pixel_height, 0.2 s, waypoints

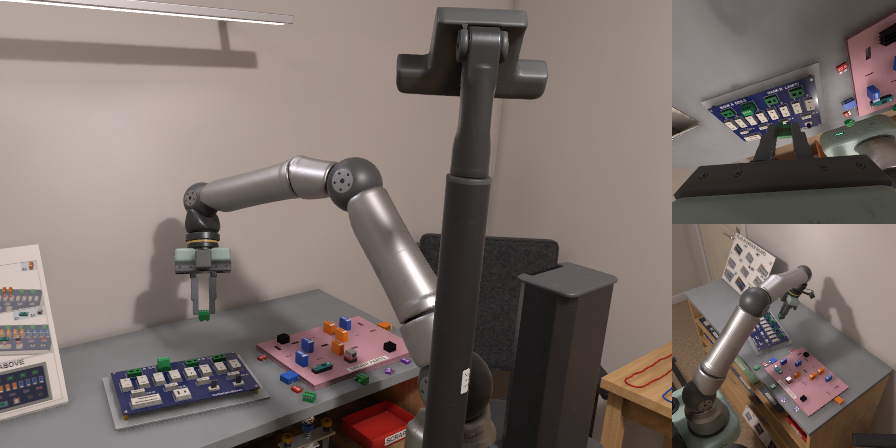R -246 492 1177, 9 90 -42, 98 0 21, 21. Base. Camera 625, 1 25 97, 100 -4 0

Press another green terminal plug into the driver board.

R194311128475482493479 B500500500
